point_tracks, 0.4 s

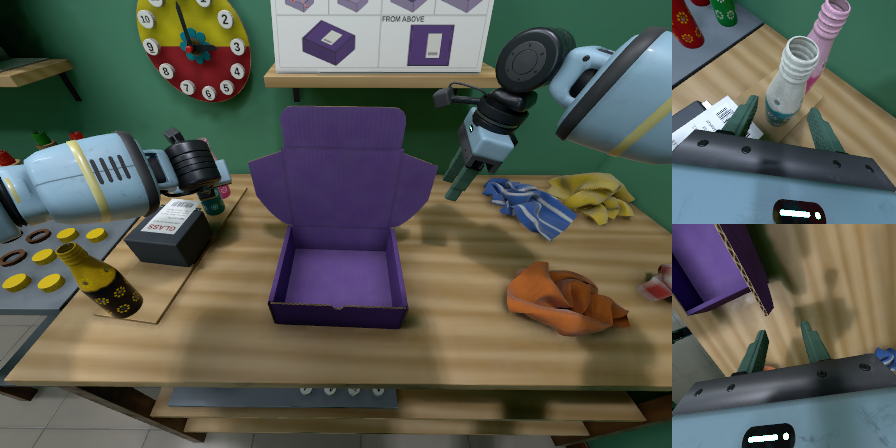R 217 -74 485, -18 65 74, 21 -71 68, 46. L -319 -95 634, -37 2 93, 88 -31 36, 69. Base. Head 0 43. Camera 1250, 0 -73 -68
0: (490.7, 123.8, 0.396)
1: (452.4, 194.7, 0.463)
2: (449.2, 173.5, 0.507)
10: (199.0, 175.2, 0.522)
11: (223.6, 179.8, 0.650)
12: (184.9, 189.3, 0.618)
base: (0.000, 0.000, 0.000)
head: (0.001, 0.752)

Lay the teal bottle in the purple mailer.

0: (490.5, 124.1, 0.397)
1: (452.3, 195.0, 0.463)
2: (449.1, 173.7, 0.507)
10: (201.4, 178.5, 0.561)
11: (224.3, 182.1, 0.689)
12: (187.9, 191.1, 0.657)
head: (-0.002, 0.751)
